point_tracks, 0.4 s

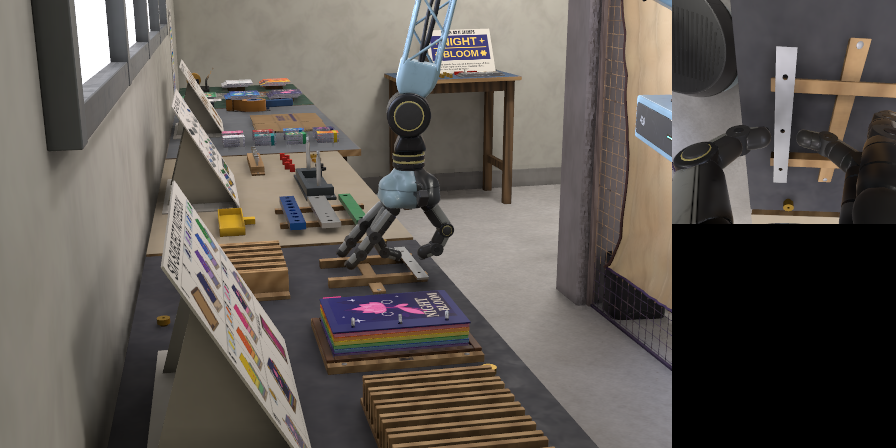R 141 64 1688, 3 97 25, -99 6 -14, 30, tips 0 -28 158, 30 118 163, 0 25 160, -30 125 156. Camera 526, -2 -97 -26
0: (408.0, 195.5, 1.658)
1: (421.2, 255.6, 1.692)
2: (395.6, 257.4, 1.685)
3: (0.000, -0.028, 0.158)
4: (0.030, 0.118, 0.163)
5: (0.000, 0.025, 0.160)
6: (-0.030, 0.125, 0.156)

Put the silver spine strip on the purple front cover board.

0: (408.3, 199.8, 1.660)
1: (421.3, 259.8, 1.694)
2: (395.9, 261.5, 1.687)
4: (0.030, 0.121, 0.160)
5: (0.000, 0.026, 0.161)
6: (-0.030, 0.125, 0.157)
